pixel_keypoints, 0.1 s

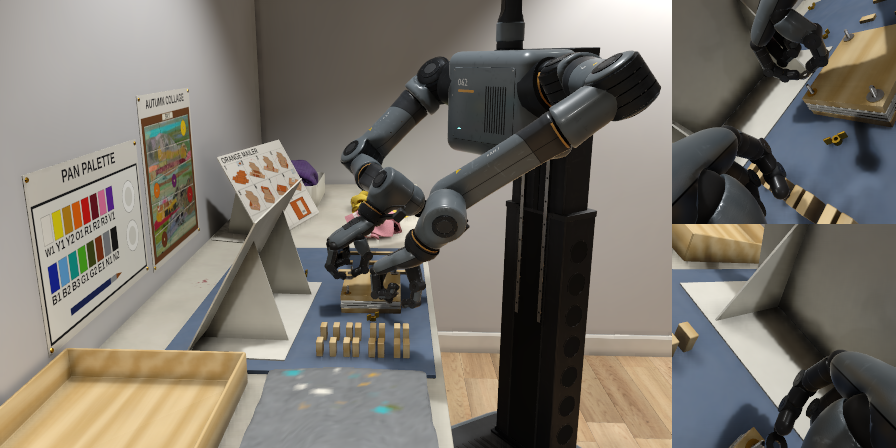R 23 117 1410, 2 97 26, -98 6 -16, 6, tips 17 28 108, 25 56 110, 6 44 65, -13 42 58. L 115 158 1231, 2 97 25, 84 12 -54, 12, tips 17 -27 108, 26 -66 109, 6 -44 75, -13 -40 67. Base. Camera 557, -2 -97 -26

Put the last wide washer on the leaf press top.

R508501500513579499505580500t501502498i500494497m500500500r500500500 L559531500567624499550618501t500500501i500500500m500500500r500500500 B500500500
